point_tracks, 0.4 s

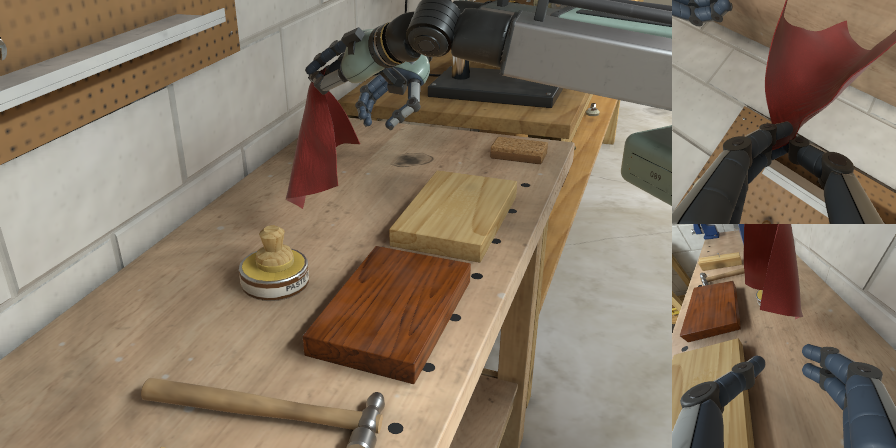R 79 -195 1309, -49 85 -22, -75 -28 59, 40, tips 0 -29 145, 12 28 147, -12 28 147. L -30 -235 1122, -65 10 75, -41 79 -46, 0, tips 0 2 144, 12 1 146, -12 -2 146. Camera 615, -5 -88 -47
0: (408.3, 65.5, 1.335)
1: (391.1, 120.6, 1.291)
2: (365.3, 114.3, 1.327)
3: (0.000, -0.029, 0.145)
4: (0.012, 0.028, 0.147)
5: (-0.012, 0.028, 0.147)
10: (368.3, 52.6, 1.031)
11: (313.5, 78.4, 1.117)
12: (318.8, 69.7, 1.126)
13: (0.000, 0.002, 0.144)
14: (0.012, 0.001, 0.146)
15: (-0.012, -0.002, 0.146)

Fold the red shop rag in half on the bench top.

0: (408.3, 65.5, 1.335)
1: (391.2, 120.6, 1.291)
2: (365.2, 114.2, 1.327)
3: (0.000, -0.029, 0.146)
10: (368.6, 52.8, 1.032)
11: (313.7, 78.5, 1.117)
12: (319.0, 69.7, 1.126)
13: (0.000, -0.010, 0.137)
14: (0.012, 0.011, 0.141)
15: (-0.012, 0.007, 0.141)
